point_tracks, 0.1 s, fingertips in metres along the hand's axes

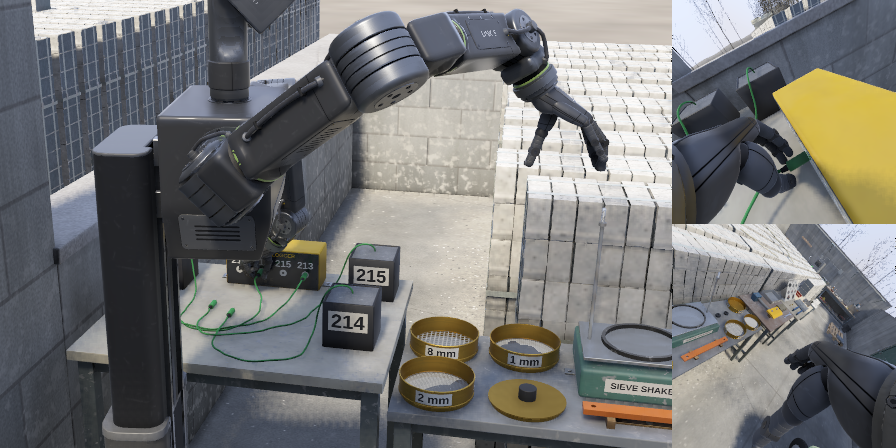R 336 -93 1307, -1 95 32, 100 2 -3, 81, tips 13 -10 103, 18 89 104, 3 90 105, -11 90 102, -24 88 86. L -192 121 2176, 4 82 57, 98 8 -17, 18, tips 7 -24 104, 19 -56 105, 6 -53 106, -8 -34 49, -18 -34 44. Base. Camera 867, 1 -95 -32
0: (570.6, 79.0, 1.268)
1: (528.2, 159.4, 1.308)
2: (596.8, 160.9, 1.305)
3 thumb: (0.013, -0.010, 0.103)
4 index: (0.018, 0.089, 0.104)
5 middle: (0.003, 0.090, 0.105)
6 ring: (-0.011, 0.090, 0.102)
7 little: (-0.024, 0.088, 0.086)
10: (252.8, 232.7, 2.108)
11: (264.6, 273.0, 2.173)
12: (249.7, 271.7, 2.180)
13 thumb: (0.007, -0.024, 0.104)
14 index: (0.019, -0.056, 0.105)
15 middle: (0.006, -0.053, 0.106)
16 ring: (-0.008, -0.034, 0.049)
17 little: (-0.018, -0.034, 0.044)
base: (0.000, 0.000, 0.000)

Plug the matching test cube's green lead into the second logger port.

0: (570.7, 79.1, 1.268)
1: (528.3, 159.4, 1.309)
2: (596.8, 160.9, 1.306)
10: (252.8, 232.8, 2.108)
11: (265.9, 273.2, 2.173)
12: (248.4, 271.6, 2.180)
13 thumb: (0.011, -0.022, 0.104)
14 index: (0.019, -0.057, 0.105)
15 middle: (0.005, -0.060, 0.105)
16 ring: (-0.008, -0.034, 0.053)
17 little: (-0.017, -0.033, 0.047)
